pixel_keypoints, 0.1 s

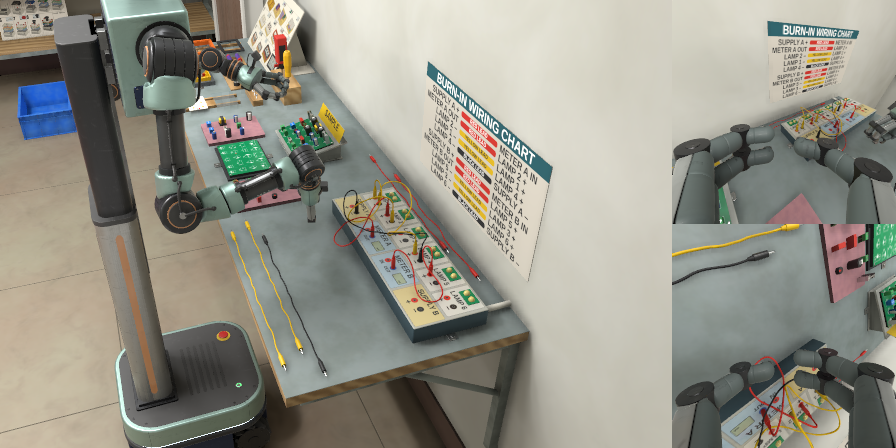R -62 -46 1855, 3 42 91, -1 -91 42, 18, tips 0 -18 130, 12 17 131, -12 17 131. L -146 -382 2012, 91 41 -1, -26 57 -78, 18, tips 0 18 130, 12 -17 130, -12 -17 130. Base. Camera 1197, 0 -81 -59

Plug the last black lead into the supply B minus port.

R463442508466482508461464507t500500500i500500500m500500500 L412279500447309498451299502t500501499i500500500m500500500 B500500500
